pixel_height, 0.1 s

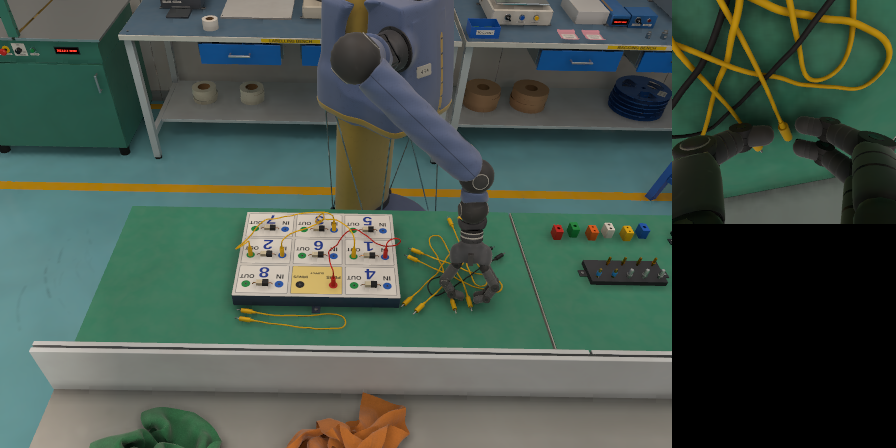R 390 1181 956, 5 91 -42, 97 -15 -21, 23, tips 0 -23 158, 15 22 160, -15 22 160. Base. Camera 1194, 1 68 73, 100 -2 0

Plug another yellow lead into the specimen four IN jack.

R468300011500500500498t500502500i500498500m500498500 B500500500
